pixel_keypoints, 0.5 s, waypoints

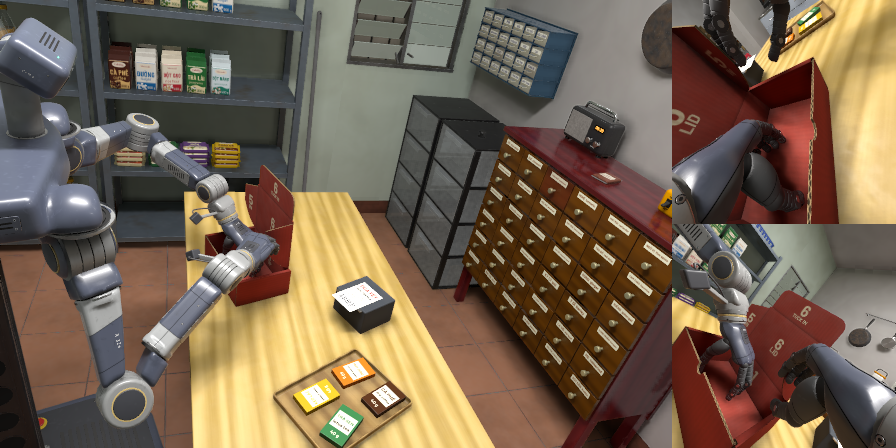R -203 88 1308, 7 41 91, 33 -87 37, 32, tips 15 24 124, 21 72 126, 3 70 125, -12 71 121, -27 72 110. L -279 122 1457, -14 84 52, -88 -35 32, 75, tips 15 -3 124, 21 -93 125, 4 -91 125, -13 -93 122, -27 -90 109. Base. Camera 1727, 15 -85 -51

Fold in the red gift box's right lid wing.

R404523491408569486418539492t500500500i500499500m501501500r500499500l500500500 L406502492391544492416562494t500500500i500501500m500499500r500501500l500496498 B500500500
